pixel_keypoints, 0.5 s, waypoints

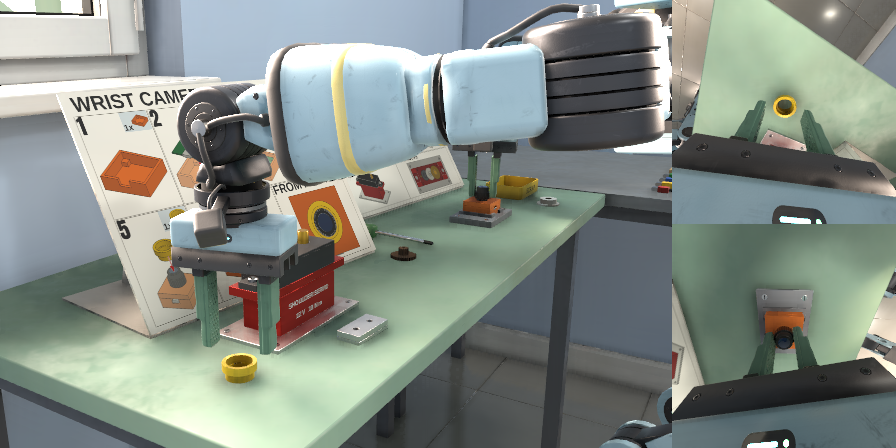R 269 -63 1278, 0 97 26, 95 8 -30, 26. L -95 110 685, 1 97 26, -95 -7 30, 50. Base. Camera 330, 0 -97 -26

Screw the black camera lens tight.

R648350501629446499660449501 L396489500371658501436670501 B500500500
